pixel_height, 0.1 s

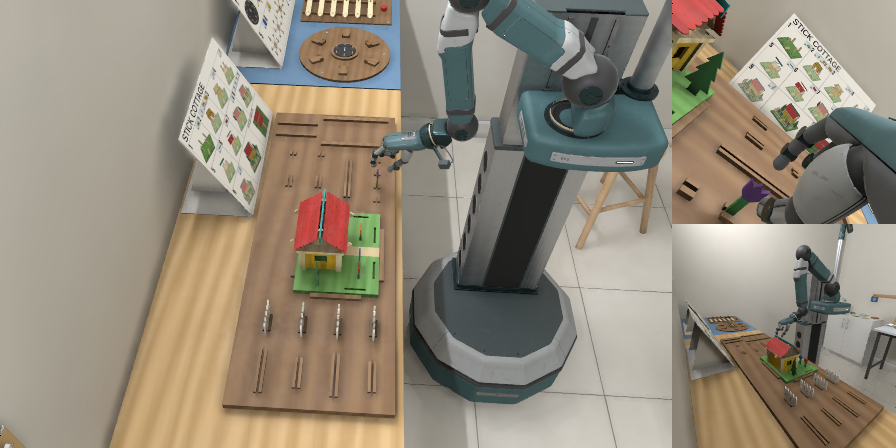R 138 1158 1184, -33 94 8, -92 -34 17, 13, tips 15 29 124, 21 75 125, 5 41 64. Base. Camera 1258, 1 76 65, 100 -1 0

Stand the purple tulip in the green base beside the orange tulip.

R384165099499501503501t500501500i500500500m500500500
